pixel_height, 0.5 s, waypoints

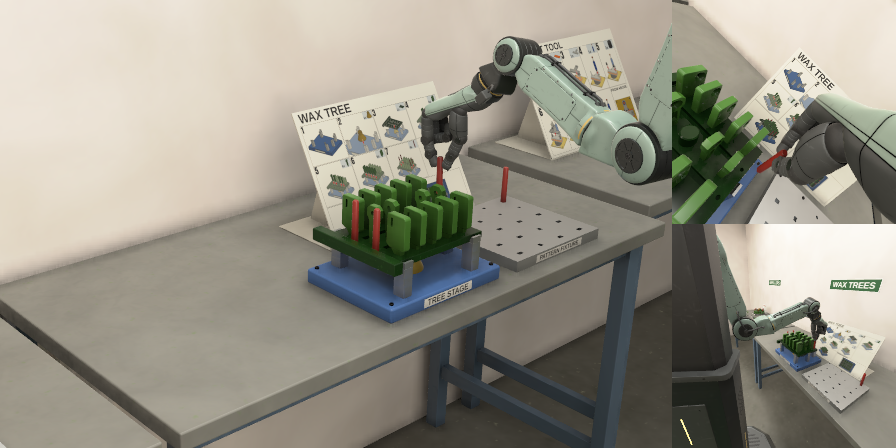R 221 678 1995, -4 100 4, -82 -5 57, 0, tips 19 44 149, 22 70 150, 8 54 76, -13 51 68. Base. Camera 863, 1 38 93, 100 -2 0

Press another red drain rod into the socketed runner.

R435168173499498501501t502510496i501490496m500500500r500500500 B500500500
